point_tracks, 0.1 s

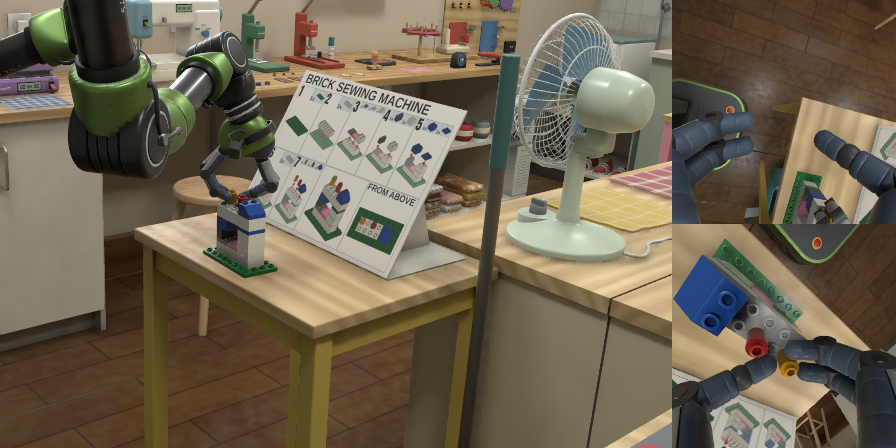R -171 -37 1502, -24 89 38, -97 -25 -3, 11, tips 0 -14 129, 12 9 129, -12 17 131. L -359 -145 1480, -26 74 62, 64 -35 69, 49, tips 0 34 131, 12 -32 132, -12 -32 132. Base. Camera 1323, 6 -95 -32
0: (246.7, 132.9, 1.457)
1: (240.7, 202.8, 1.502)
2: (222.7, 198.2, 1.501)
3: (0.000, -0.014, 0.129)
4: (0.012, 0.009, 0.129)
5: (-0.012, 0.017, 0.131)
10: (122.7, 71.5, 1.406)
11: (131.2, 127.9, 1.504)
12: (97.0, 139.9, 1.456)
13: (0.000, 0.034, 0.131)
14: (0.012, -0.032, 0.132)
15: (-0.012, -0.032, 0.132)
base: (0.000, 0.000, 0.000)

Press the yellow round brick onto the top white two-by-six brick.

0: (246.7, 132.9, 1.457)
1: (241.3, 203.0, 1.502)
2: (222.1, 198.0, 1.501)
4: (0.012, 0.014, 0.130)
5: (-0.012, 0.015, 0.131)
10: (122.6, 71.5, 1.406)
11: (131.2, 127.8, 1.504)
12: (96.8, 139.9, 1.456)
14: (0.012, -0.033, 0.132)
15: (-0.012, -0.033, 0.132)
